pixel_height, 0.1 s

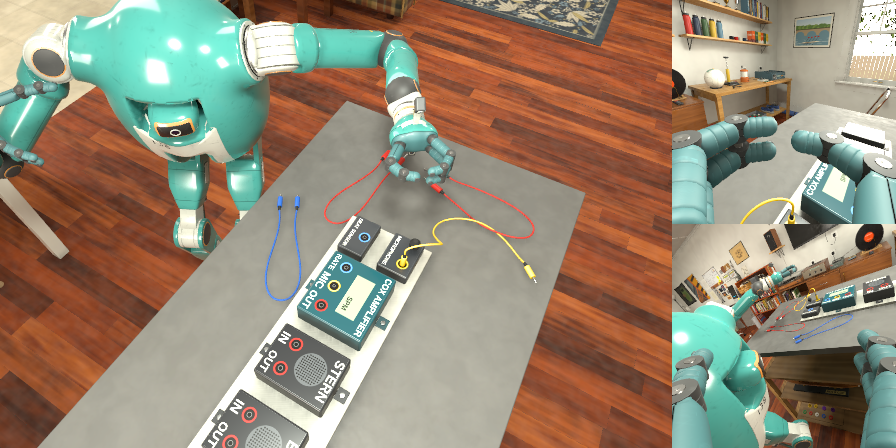R -552 585 659, 99 13 -2, -7 40 -91, 126, tips 0 -75 146, 12 74 147, -12 74 147. L 162 595 529, 8 1 -100, -100 2 -8, 11, tips 0 15 129, 12 -13 130, -12 -14 130. Base. Camera 849, 1 81 59, 100 -1 0

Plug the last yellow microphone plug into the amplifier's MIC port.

R039121265 L423181254499501504502t500501500i500499500m500500500 B500500500
